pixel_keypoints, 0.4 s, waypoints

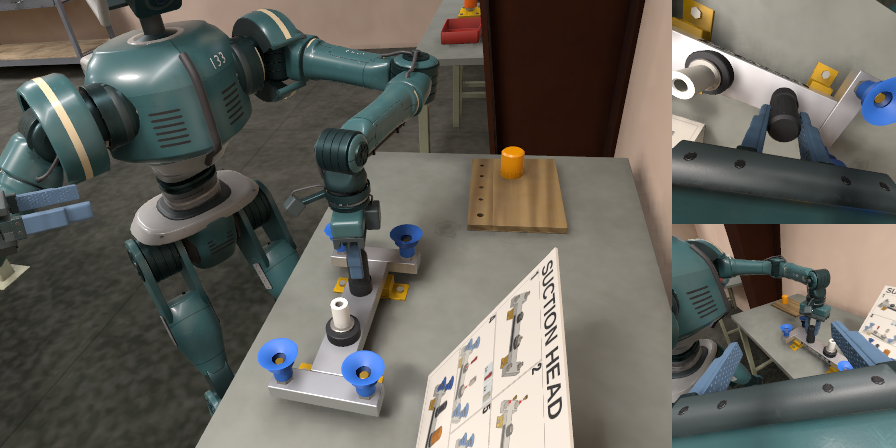R -341 -29 671, 83 -26 49, 55 23 -80, 110. L 36 65 854, 14 81 57, 12 -58 80, 33. Base. Camera 1500, -13 -81 -57

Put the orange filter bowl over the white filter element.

L512466499522537506519576491 B500500500
